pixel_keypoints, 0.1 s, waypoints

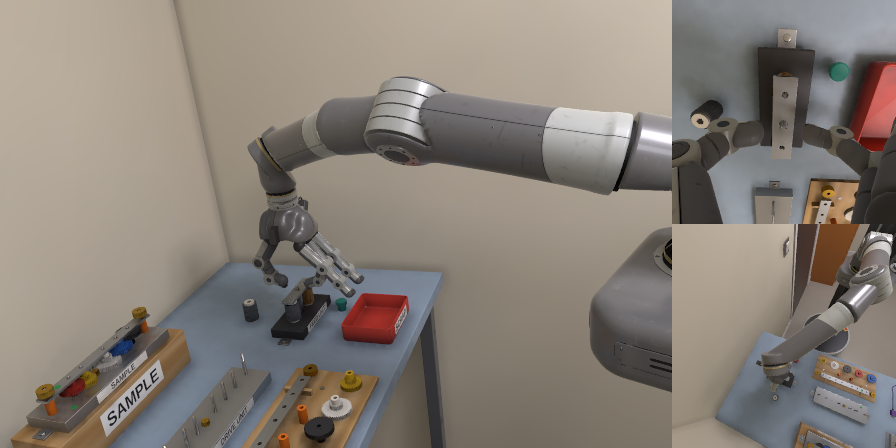R -78 124 1329, 13 92 37, 93 2 -38, 36, tips 0 -32 158, 30 121 160, 0 28 160, -30 125 157. Base. Camera 1527, -13 -92 -37

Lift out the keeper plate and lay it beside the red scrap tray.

R452517504453596501471597506t500508497i500501499m500487496r500494504 B500500500
